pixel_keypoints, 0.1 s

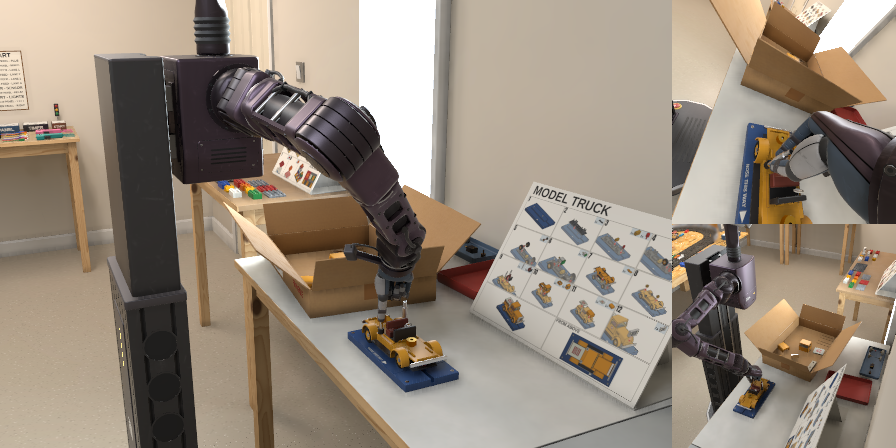R 83 160 1215, -10 97 23, 10 -22 97, 0, tips 13 30 105, 13 47 106, 6 38 53, -9 36 47, -18 35 43. Base. Camera 575, -1 -96 -28

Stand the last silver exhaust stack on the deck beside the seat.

R552539500544637501545630501t501510497i502488496m500500500r500500500l500500500 B500500500
